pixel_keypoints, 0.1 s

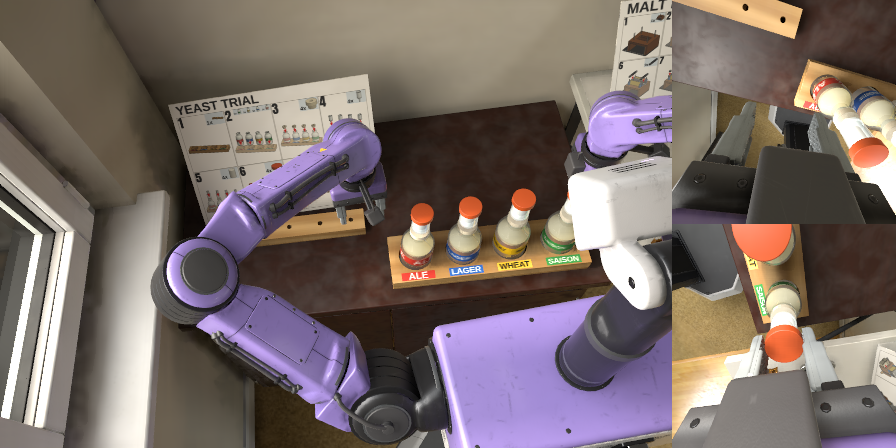R 445 -58 1068, 11 46 88, -7 -88 47, 40. L 47 -23 1100, 11 46 88, 98 -19 -2, 60. Base. Camera 1193, -11 -46 -88

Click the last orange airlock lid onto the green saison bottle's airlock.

R761394498746468500739433496 L519429500 B500500500
